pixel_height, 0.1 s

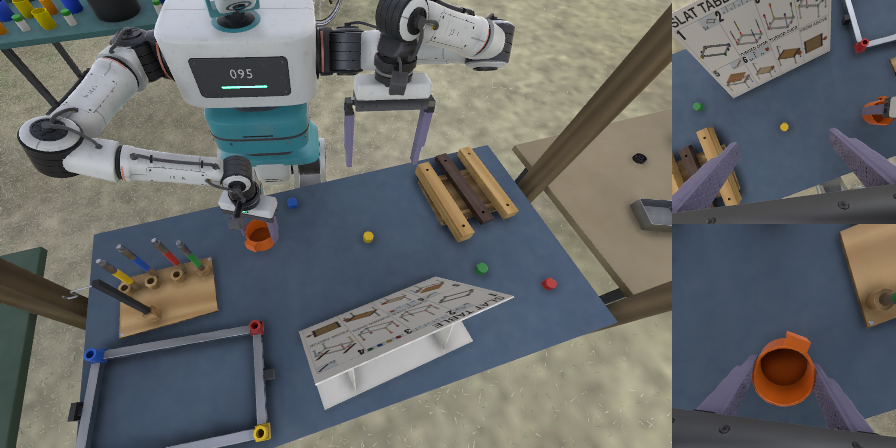R -192 779 420, 1 100 -1, -98 1 21, 75. L 109 500 454, 2 98 -21, -100 0 -7, 128. Base. Camera 854, 2 86 50, 100 -3 0

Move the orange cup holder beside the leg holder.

R246229080501483501496 L381157354500500500500 B500500500
